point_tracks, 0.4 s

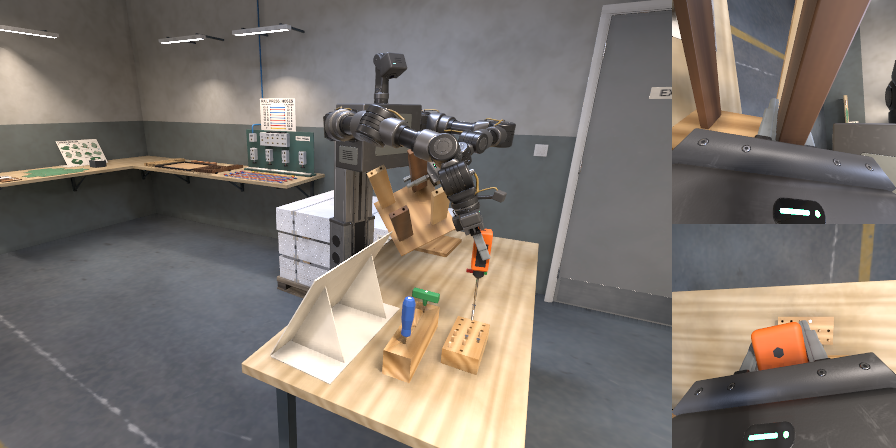R 390 72 970, 41 90 14, -31 28 -91, 42. L 267 -154 1360, -88 46 9, -41 -85 33, 17. Base. Camera 636, 1 -95 -30
0: (467.1, 209.0, 0.953)
1: (482.7, 246.4, 0.998)
2: (484.1, 254.7, 0.942)
10: (437.1, 165.8, 1.349)
11: (405.1, 177.2, 1.366)
12: (409.8, 185.3, 1.354)
base: (0.000, 0.000, 0.000)

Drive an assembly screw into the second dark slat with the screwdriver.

0: (466.8, 208.2, 0.954)
1: (482.6, 246.3, 0.994)
2: (483.7, 253.1, 0.947)
10: (442.5, 167.4, 1.384)
11: (415.4, 182.2, 1.369)
12: (418.7, 186.4, 1.364)
